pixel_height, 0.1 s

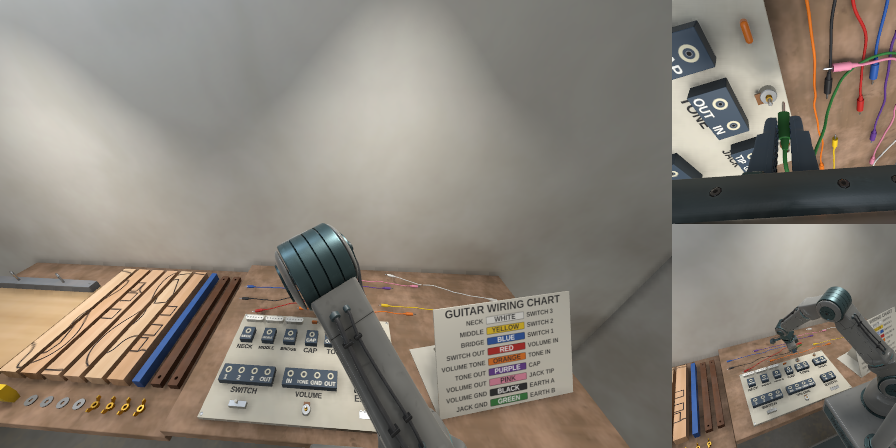R -17 659 516, 36 92 12, 17 -20 96, 11. Base. Camera 770, 0 53 85, 100 0 0

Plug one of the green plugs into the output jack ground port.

R342314110487495483490 B500500500
